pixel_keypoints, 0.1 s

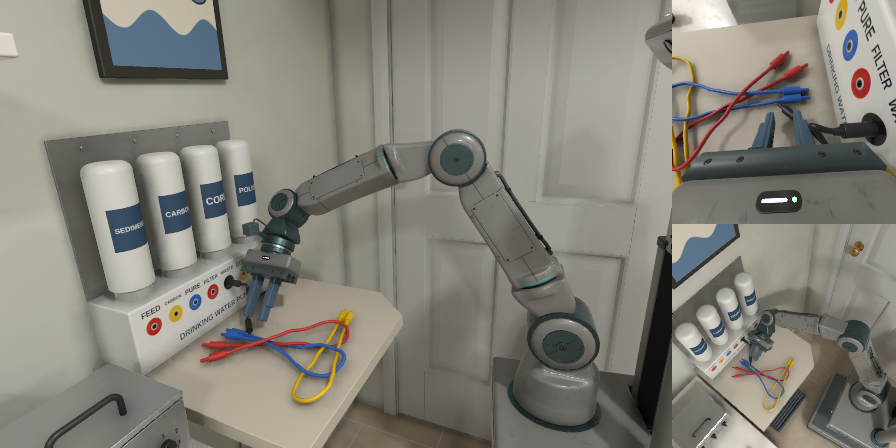R -156 175 798, -26 92 -29, -87 -9 48, 26. Base. Camera 424, -6 -95 -29

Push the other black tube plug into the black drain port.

R436540486429632495410624501 B500500500
